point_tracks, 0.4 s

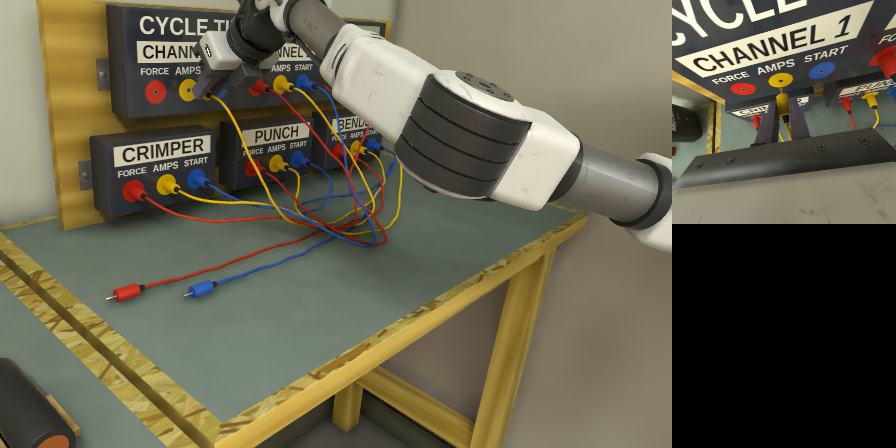R -203 -210 862, -62 36 69, 67 -22 71, 15. Base. Camera 378, 9 -92 -38
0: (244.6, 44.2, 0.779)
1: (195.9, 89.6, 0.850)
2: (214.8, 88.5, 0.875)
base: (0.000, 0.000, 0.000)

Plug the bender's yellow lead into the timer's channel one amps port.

0: (243.7, 44.1, 0.780)
1: (199.1, 89.2, 0.856)
2: (209.8, 88.6, 0.871)
